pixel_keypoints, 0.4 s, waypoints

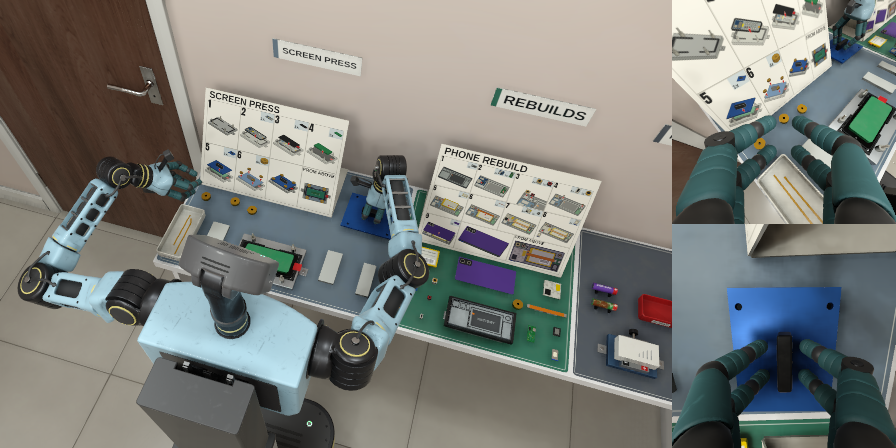R 108 -36 1654, -16 50 85, 30 -80 53, 32, tips 19 -24 131, 19 24 131, -19 24 131, -19 -24 131. L -391 -113 1525, 65 5 76, 49 74 -47, 15, tips 19 16 131, 19 -16 131, -19 -16 131, -19 16 131. Base. Camera 1399, 3 -54 -84

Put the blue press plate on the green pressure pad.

R545446500533489502537472498t500506500i500495500m500495500r500505500 L317429500357442501355432499t500500500i500500500m500500500r500500500 B500500500
